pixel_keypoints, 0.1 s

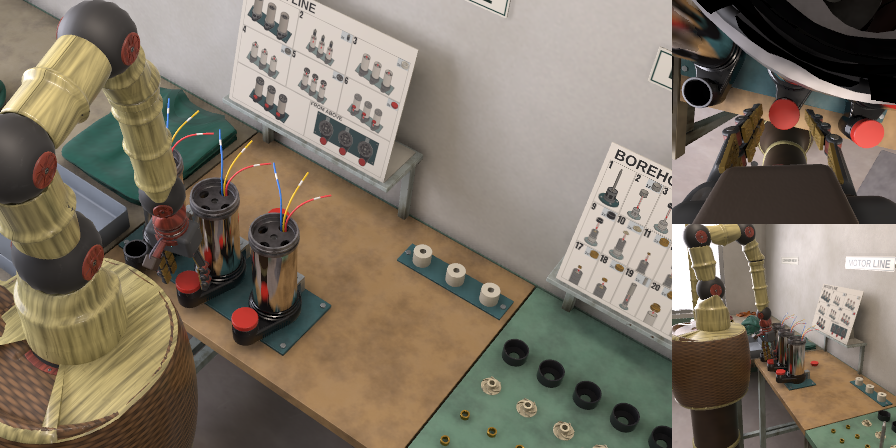R -299 104 1929, 3 57 82, 93 28 -23, 68. Base. Camera 1594, 4 -68 -73

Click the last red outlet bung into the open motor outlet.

R340518493 B500500500
